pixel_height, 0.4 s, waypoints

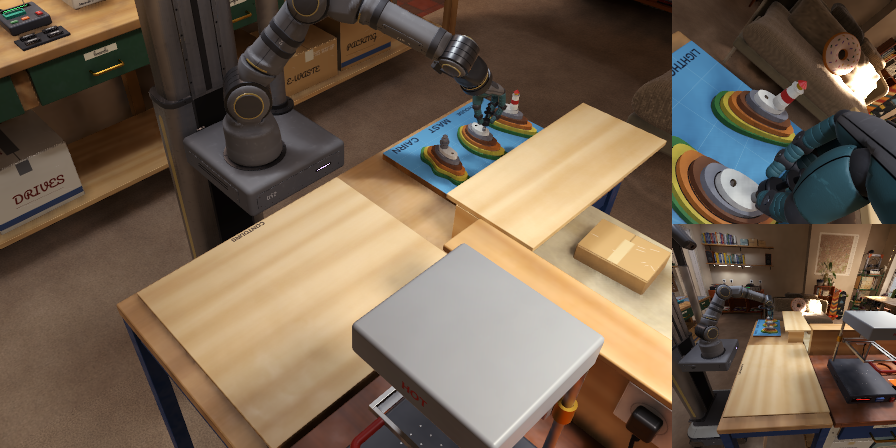R 312 812 1188, 0 100 0, 88 0 47, 11, tips 13 28 104, 18 50 105, 4 52 105. Base. Camera 916, -2 69 73, 100 2 0

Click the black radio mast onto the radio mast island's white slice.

R483119099500502500489t500511497i499496498m500495498 B500500500
